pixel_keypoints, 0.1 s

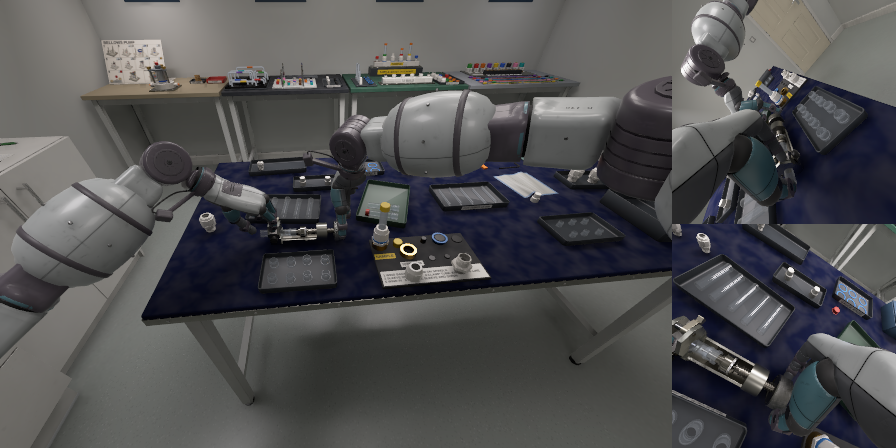R 16 9 720, 1 97 25, -2 -25 97, 33, tips 22 21 153, 22 94 154, 9 54 93. L -195 10 679, 12 55 82, -99 12 6, 17, tips 21 -32 153, 23 -84 155, 9 -55 93. Base. Head -1 40. Camera 505, 0 -77 -64

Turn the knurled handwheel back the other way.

R504441506505508516504504494t500505500i500496500m500500499 L410471527420513521431512523t500501500i502504499m500500500 B500500500 E499500
